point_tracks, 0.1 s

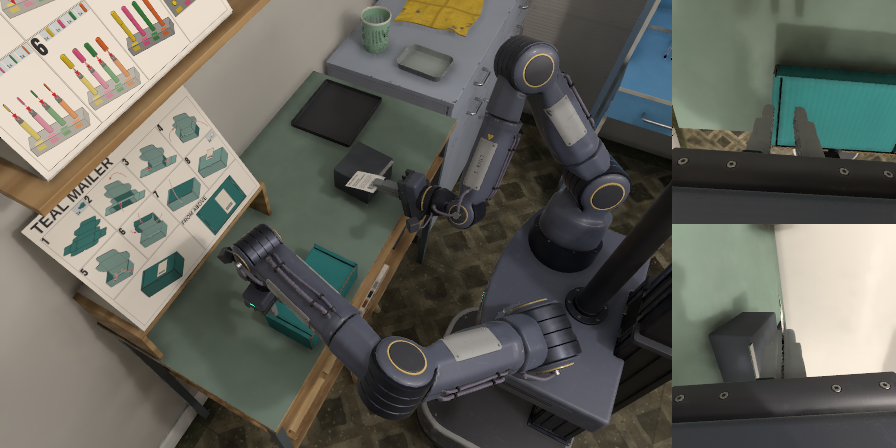R 103 -93 1196, -78 -29 55, -25 -66 -71, 0. L -123 167 1045, 4 56 83, 50 -73 47, 20. Base. Camera 1928, -4 -56 -83
0: (422.5, 197.1, 1.130)
1: (379.1, 186.8, 1.203)
2: (377.5, 180.8, 1.189)
10: (266.9, 276.4, 0.945)
11: (281.0, 295.7, 1.054)
12: (270.3, 311.2, 1.035)
base: (0.000, 0.000, 0.000)

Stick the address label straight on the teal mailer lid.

0: (413.3, 216.0, 1.102)
1: (369.1, 204.7, 1.174)
2: (367.3, 198.8, 1.160)
